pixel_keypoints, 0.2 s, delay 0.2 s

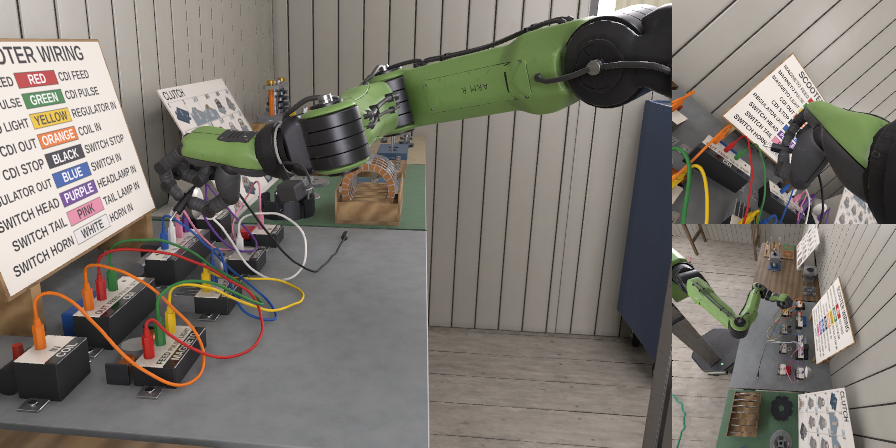R -191 -27 784, -52 64 57, -80 -60 -7, 1, tips 18 35 106, 20 56 108, 7 45 63, -10 43 56. Base. Camera 358, 0 -96 -28

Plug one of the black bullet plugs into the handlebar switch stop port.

R357370531342456558330447557t501508496i501491495m500500500r500499501 B500500500
